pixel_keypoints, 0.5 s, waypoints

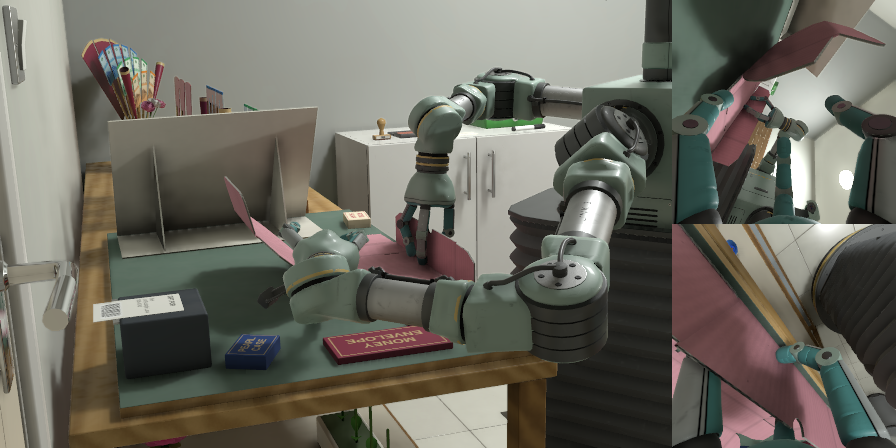R 164 53 1546, -5 99 16, 68 15 -72, 29, tips 0 -34 145, 0 -2 137, -27 16 148. L -10 37 1244, 4 -17 98, -86 -51 -6, 87, tips 0 59 147, 61 -35 148, -21 -12 146. Base. Camera 439, -4 -97 -23

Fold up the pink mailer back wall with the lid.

R592453501580546502597554504t500502499i495499497m502491500 L488571506465508505526574504i509495499m501500499 B500500500
